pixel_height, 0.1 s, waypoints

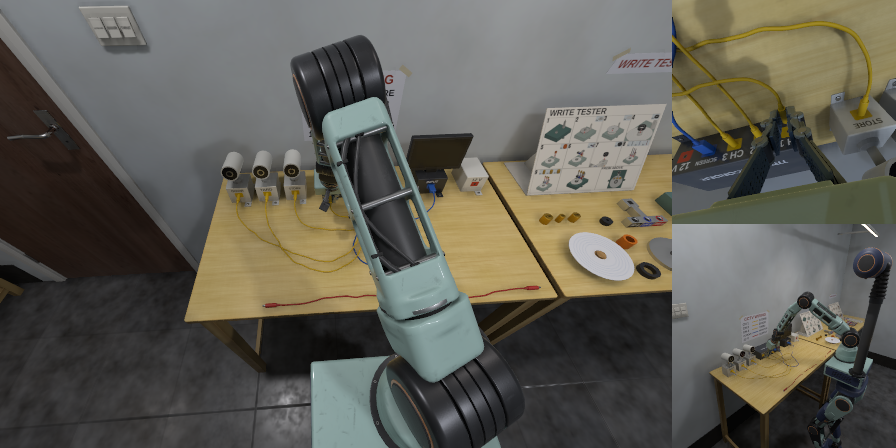R -20 682 652, -3 90 43, -100 0 -6, 11. Base. Camera 739, 0 79 62, 100 0 0

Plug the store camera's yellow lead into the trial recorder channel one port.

R329197057500500500489 B500500500
